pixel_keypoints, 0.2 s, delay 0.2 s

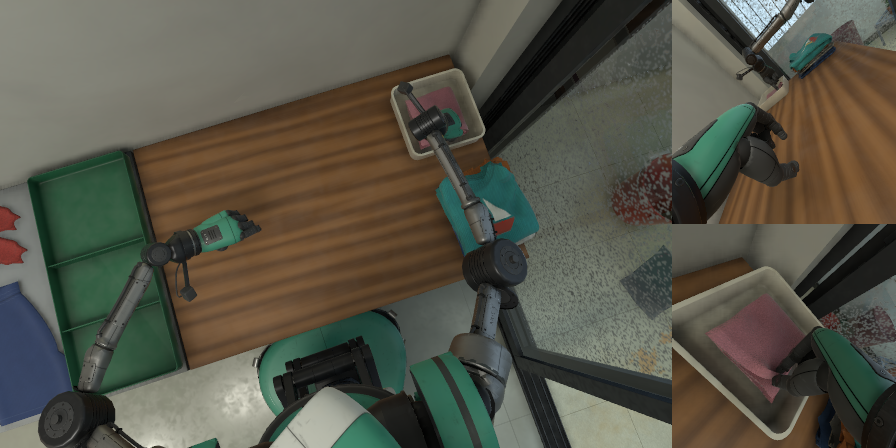R 250 -236 1179, -12 22 97, 84 -50 22, 0, tips 15 36 126, 17 53 126, 7 44 65, -10 42 57, -22 41 52. L -209 23 1081, 35 -6 94, -85 40 34, 21, tips 15 -21 125, 15 -72 125, 6 -43 75, -10 -40 66, -22 -39 60. Base. Camera 1164, 0 -17 -99

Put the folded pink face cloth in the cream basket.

R620326498592365491600359496t500514496i501489497m500500500r500500500l501500500 L382519500404519501420507499t500501500i500500500m500500500l501500500
